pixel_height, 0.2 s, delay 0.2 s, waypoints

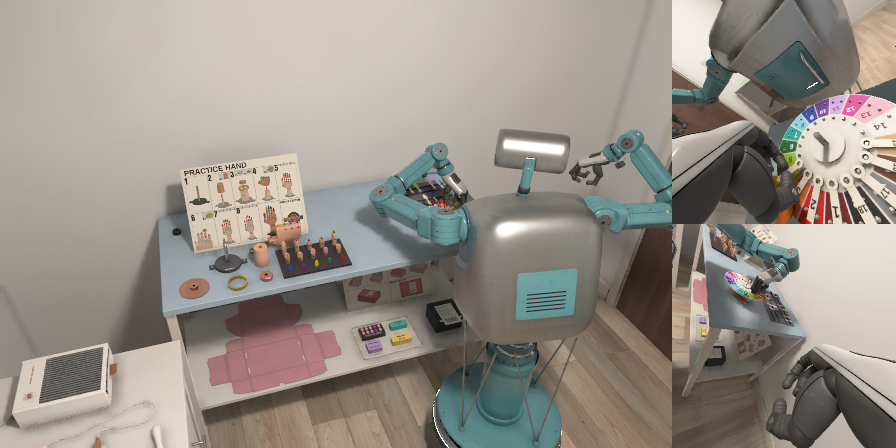R 875 1055 1704, 0 100 0, -81 0 59, 8, tips 17 31 106, 18 63 108, 6 43 74. L 423 1157 1716, 1 100 2, -77 0 63, 0, tips 18 -35 106, 19 -54 108, 6 -44 68. Base. Camera 1221, -1 58 81, 100 2 0

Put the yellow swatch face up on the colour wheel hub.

R582183165500498500500t500500500i500500500m500500500 L454208057500499500501t500498499i500502499m500500500 B500500500
